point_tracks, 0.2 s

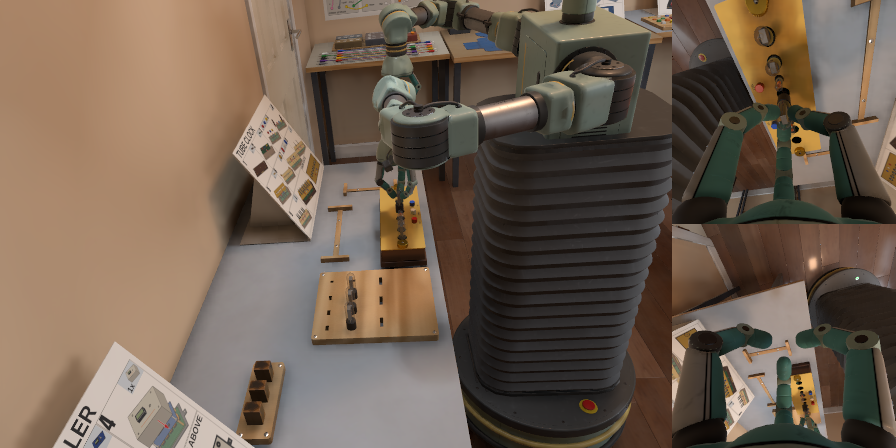R 190 -363 1505, 11 83 54, 66 34 -67, 30, tips 0 -23 132, 20 11 133, -20 11 133. L 152 -78 1205, 11 84 54, -97 20 -11, 11, tips 0 13 146, 12 -7 146, -12 -7 146. Base. Camera 732, -11 -83 -54
0: (396.0, 63.2, 1.440)
1: (391.7, 101.6, 1.521)
2: (404.1, 104.6, 1.488)
3: (0.000, -0.023, 0.132)
4: (0.020, 0.011, 0.133)
5: (-0.020, 0.011, 0.133)
10: (395.4, 145.4, 1.141)
11: (391.7, 192.1, 1.203)
12: (403.9, 189.6, 1.207)
13: (0.000, 0.013, 0.146)
14: (0.012, -0.007, 0.146)
15: (-0.012, -0.007, 0.146)
base: (0.000, 0.000, 0.000)

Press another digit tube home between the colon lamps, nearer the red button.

0: (396.0, 63.1, 1.439)
1: (391.8, 101.5, 1.521)
2: (404.1, 104.6, 1.488)
5: (-0.019, 0.012, 0.133)
10: (396.2, 149.7, 1.147)
11: (392.6, 195.8, 1.210)
12: (404.4, 193.4, 1.213)
13: (0.000, -0.006, 0.135)
14: (-0.014, 0.008, 0.127)
15: (0.014, 0.008, 0.127)
